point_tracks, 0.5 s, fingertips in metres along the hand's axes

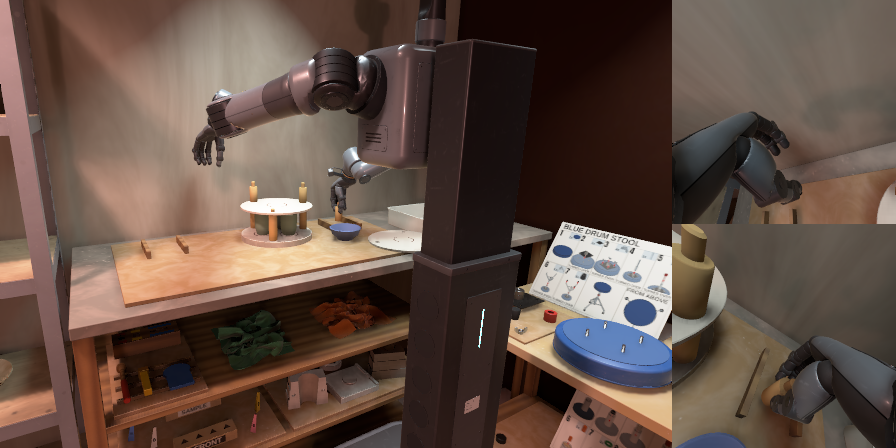R 9 -60 1591, -2 97 25, -36 -24 90, 20, tips 16 26 124, 25 63 125, 6 64 125, -13 57 121. L -426 -215 1445, -3 97 25, 77 18 -61, 49, tips 17 -14 123, 27 -80 124, 6 -79 124, -16 -80 121. Base. Camera 1240, 2 -97 -25
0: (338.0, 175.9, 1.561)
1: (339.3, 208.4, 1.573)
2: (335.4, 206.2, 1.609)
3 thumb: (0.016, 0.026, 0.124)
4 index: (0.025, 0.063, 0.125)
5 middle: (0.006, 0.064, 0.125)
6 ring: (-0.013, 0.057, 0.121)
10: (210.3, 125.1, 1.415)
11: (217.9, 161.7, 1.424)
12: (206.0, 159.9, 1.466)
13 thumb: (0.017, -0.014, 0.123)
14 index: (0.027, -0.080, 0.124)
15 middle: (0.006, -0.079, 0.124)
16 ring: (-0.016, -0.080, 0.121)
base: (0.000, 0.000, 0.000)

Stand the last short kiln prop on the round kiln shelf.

0: (333.4, 146.3, 1.511)
1: (334.0, 179.8, 1.531)
2: (331.4, 178.7, 1.553)
3 thumb: (0.019, 0.044, 0.118)
4 index: (0.024, 0.053, 0.122)
5 middle: (0.006, 0.057, 0.123)
6 ring: (-0.014, 0.057, 0.121)
10: (210.3, 125.1, 1.415)
11: (217.9, 161.7, 1.424)
12: (206.0, 159.8, 1.466)
14 index: (0.026, -0.080, 0.124)
15 middle: (0.006, -0.080, 0.124)
